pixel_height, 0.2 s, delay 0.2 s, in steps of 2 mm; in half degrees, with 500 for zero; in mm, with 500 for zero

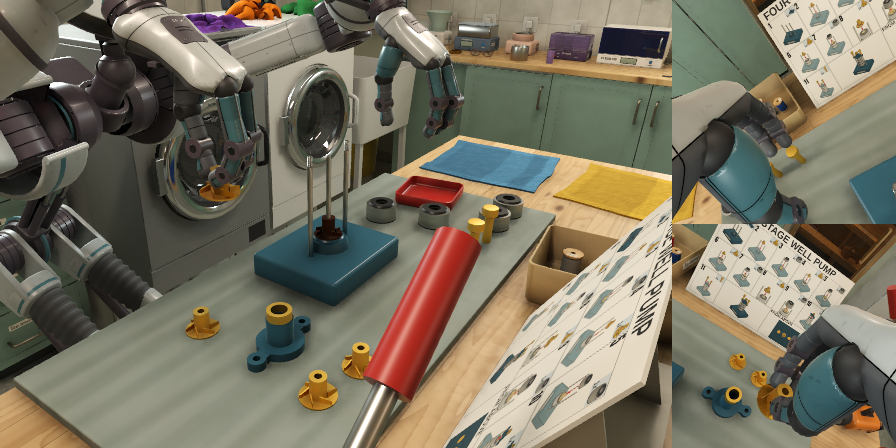R -132 211 582, 1 100 0, 83 -1 -56, 8, tips 22 45 152, 34 74 154, 8 72 154. L 122 232 867, -2 100 1, -81 -3 58, 62, tips 22 -17 153, 34 -99 155, 9 -99 155. Camera 1374, 1 44 90, 100 -1 0

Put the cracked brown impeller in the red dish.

R215165581499501500492t503521492i497487496m500490496 L358109585501500501501t500500500i500500500m500500500
